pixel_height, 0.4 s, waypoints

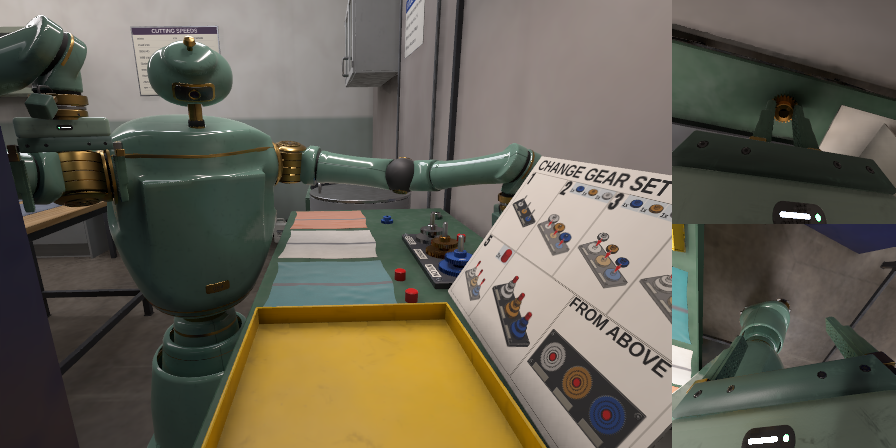R -401 103 556, 0 100 0, -81 0 -58, 110. L 385 290 741, 10 99 2, 4 1 -100, 24. Base. Camera 322, 0 26 97, 100 1 0

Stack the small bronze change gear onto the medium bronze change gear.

R078197220500500500500 L518230102499500500490 B500500500
